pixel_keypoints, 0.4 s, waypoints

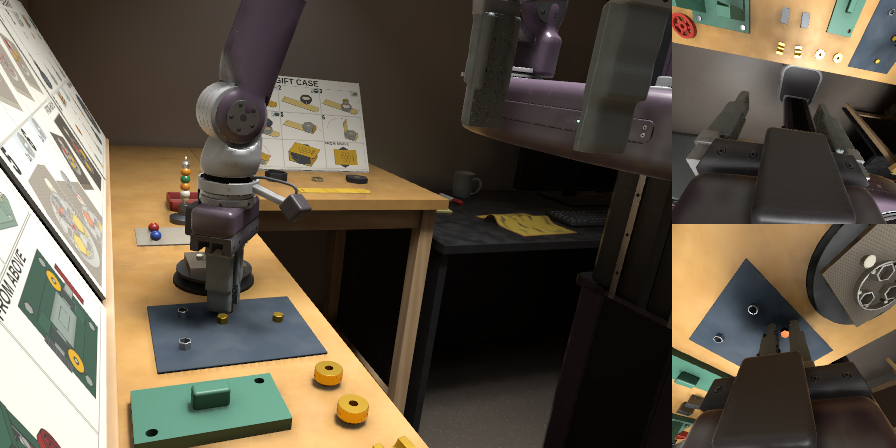R -138 90 655, -10 95 29, 18 -27 95, 18. L 124 -66 331, -10 95 28, -37 -30 88, 94. Base. Camera 304, 10 -95 -28

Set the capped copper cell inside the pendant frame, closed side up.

R392464499384611506392598491 L741088500 B500500500
